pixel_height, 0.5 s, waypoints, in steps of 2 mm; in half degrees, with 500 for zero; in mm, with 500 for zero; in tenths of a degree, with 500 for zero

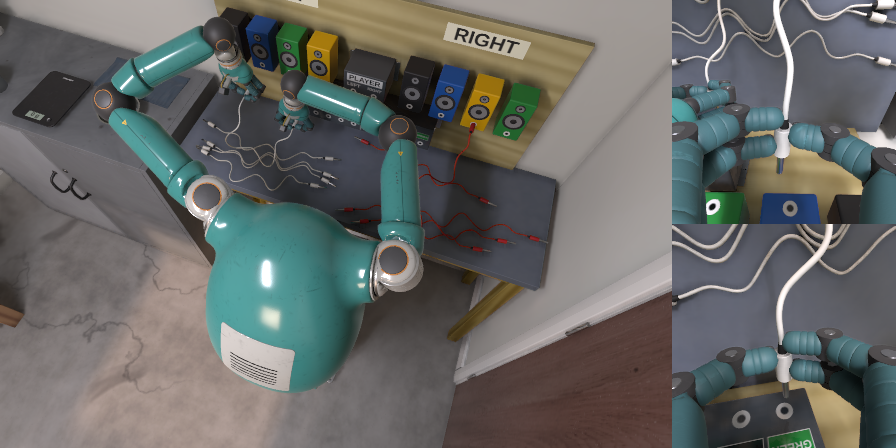R -125 1010 867, -10 97 24, -93 -17 32, 5, tips 0 -13 129, 12 7 131, -12 11 131. L -246 874 863, 7 98 17, -92 0 39, 5, tips 0 12 129, 12 -8 130, -12 -12 131. Base. Camera 1978, 1 89 46, 100 -1 0

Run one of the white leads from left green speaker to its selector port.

R296121484500504500495t500510494i500492495m500491495 L246094552500500500495t500490494i500508495m500509495 B500500500
